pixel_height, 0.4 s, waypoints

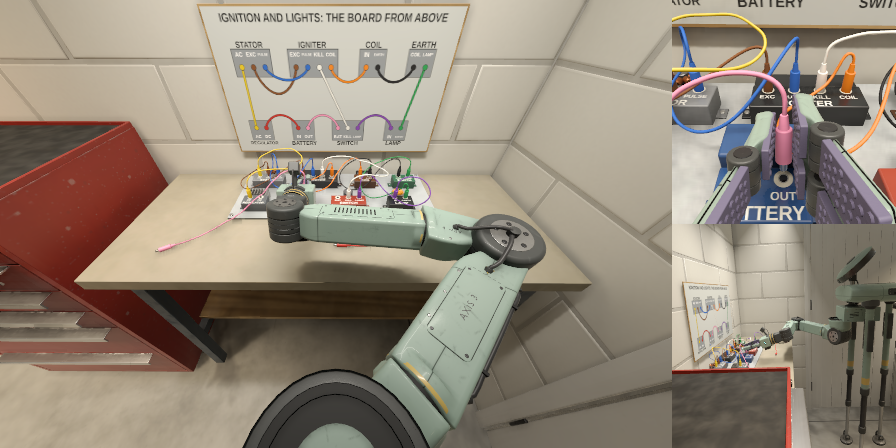R -91 353 548, 1 29 96, 100 0 -1, 11. Base. Head 0 43. Camera 440, 0 68 73, 100 0 0

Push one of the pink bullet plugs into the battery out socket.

R304186075497500500498 B500500500
